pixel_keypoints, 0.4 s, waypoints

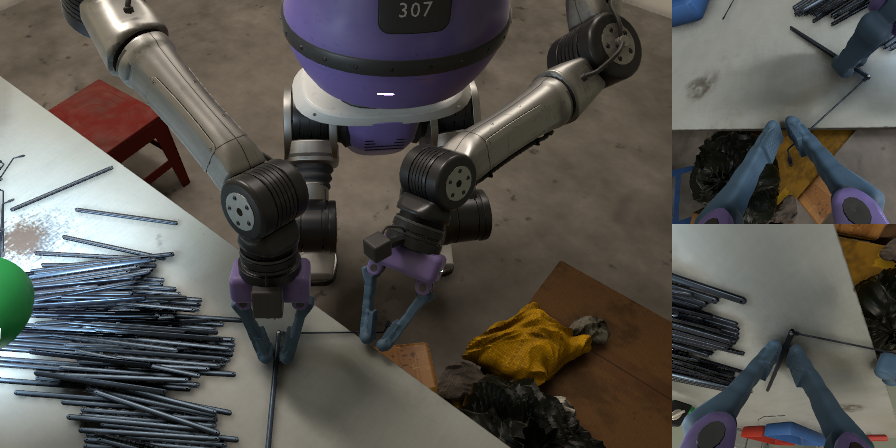R -73 152 728, 0 85 52, 100 0 -1, 9. L 52 139 739, -33 94 12, -88 -35 31, 6. Camera 669, 0 -65 -76

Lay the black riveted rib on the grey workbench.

R433564498424683498454683498 L574529493529656494551672492
